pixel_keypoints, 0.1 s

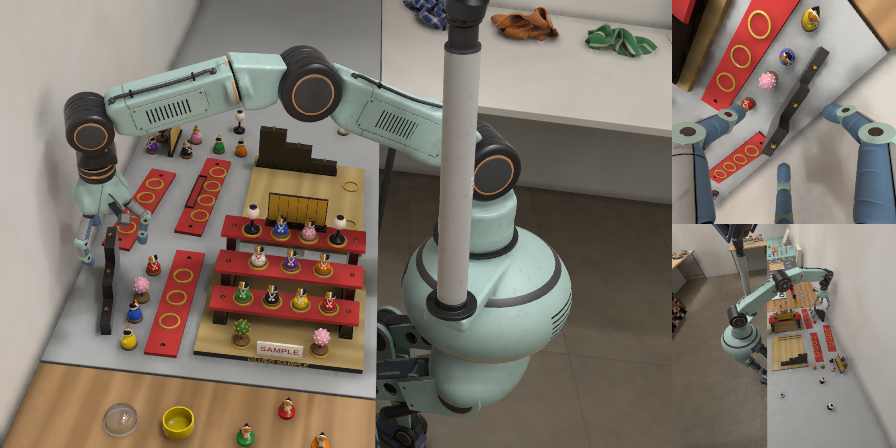R -402 25 1376, -8 73 68, -99 2 -14, 97, tips 0 -56 147, 49 28 147, -49 28 147. Base. Camera 1808, 11 -77 -63

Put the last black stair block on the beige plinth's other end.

R265443501305519500242522501i500500500m500500500 B500500500
